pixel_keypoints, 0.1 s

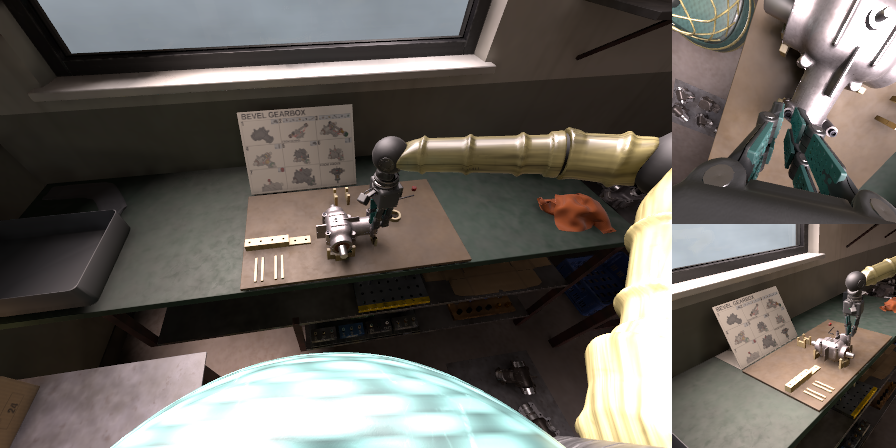R 130 -11 823, 0 66 75, -29 -72 63, 13. Base. Head -2 49. Camera 735, 0 -66 -75

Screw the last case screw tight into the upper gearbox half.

R547448500543497505541489496 B500500500 E500500
